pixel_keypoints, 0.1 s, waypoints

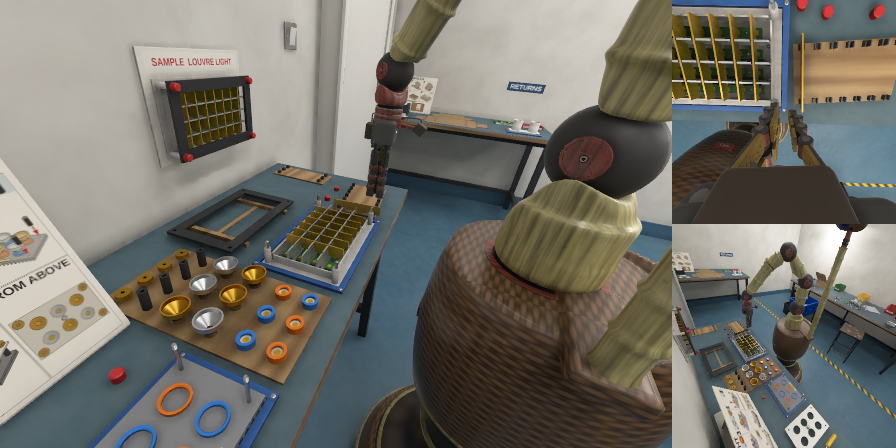R 106 -94 792, -8 87 49, 29 -45 84, 13. Base. Camera 412, 7 -86 -50

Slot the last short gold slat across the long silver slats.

R548388550541455549543448547 B501500500
